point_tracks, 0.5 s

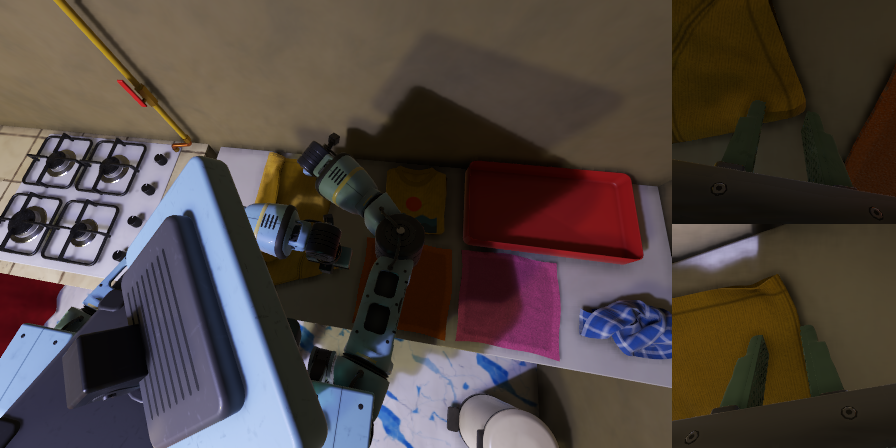R -16 -152 982, 18 5 98, 97 19 -18, 28. L -6 114 883, 10 35 93, 97 18 -18, 32. Base. Camera 898, -11 -35 -93
0: (321.9, 166.6, 0.864)
1: (322.8, 174.2, 0.987)
2: (337.5, 176.5, 0.978)
10: (327.5, 251.4, 0.771)
11: (341.6, 264.5, 0.878)
12: (324.1, 260.8, 0.887)
base: (0.000, 0.000, 0.000)

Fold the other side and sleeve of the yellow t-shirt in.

0: (323.7, 167.6, 0.881)
1: (324.4, 174.8, 1.004)
2: (338.8, 177.2, 0.995)
10: (331.9, 250.4, 0.787)
11: (345.3, 263.3, 0.894)
12: (328.0, 259.6, 0.903)
